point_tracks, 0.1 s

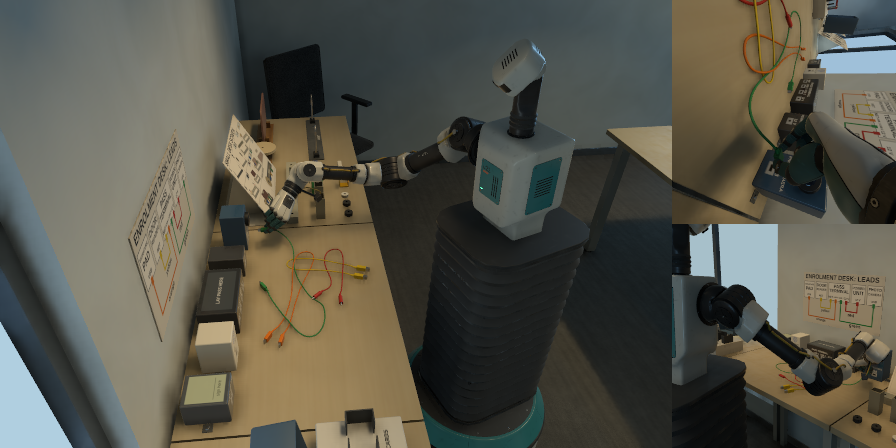R -235 14 1698, -71 61 36, 9 59 -80, 5, tips 15 33 124, 16 61 126, 7 44 66, -10 42 59, -21 40 53. Base. Camera 1048, -1 -82 -58
0: (290.1, 205.2, 1.654)
1: (266.6, 224.8, 1.708)
2: (266.4, 229.1, 1.688)
3: (0.015, 0.033, 0.124)
4: (0.016, 0.061, 0.126)
5: (0.007, 0.044, 0.066)
6: (-0.010, 0.042, 0.059)
7: (-0.021, 0.040, 0.053)
base: (0.000, 0.000, 0.000)

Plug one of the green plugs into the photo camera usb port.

0: (285.8, 210.3, 1.665)
1: (262.8, 230.2, 1.716)
2: (262.7, 233.7, 1.700)
3: (0.016, 0.039, 0.122)
4: (0.016, 0.054, 0.124)
5: (0.007, 0.045, 0.066)
6: (-0.010, 0.041, 0.059)
